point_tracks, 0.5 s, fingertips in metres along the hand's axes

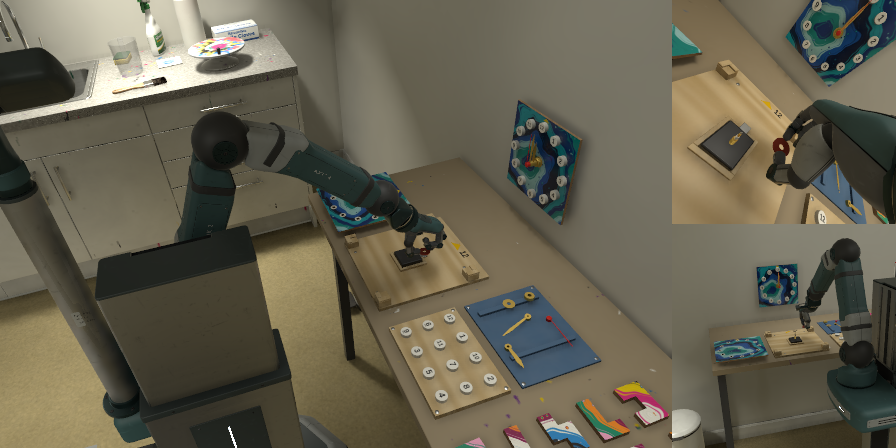R 214 71 1212, 9 79 60, 94 -28 21, 12, tips 17 27 106, 18 64 108, 6 44 70. Base. Camera 872, -9 -79 -61
0: (424.8, 212.3, 1.139)
1: (418.2, 254.4, 1.208)
2: (430.2, 250.5, 1.215)
3 thumb: (0.017, 0.027, 0.106)
4 index: (0.018, 0.064, 0.108)
5 middle: (0.006, 0.044, 0.070)
base: (0.000, 0.000, 0.000)

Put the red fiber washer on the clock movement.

0: (408.1, 203.2, 1.175)
1: (402.6, 244.8, 1.243)
2: (413.1, 240.7, 1.252)
3 thumb: (0.017, 0.028, 0.106)
4 index: (0.018, 0.061, 0.106)
base: (0.000, 0.000, -0.001)
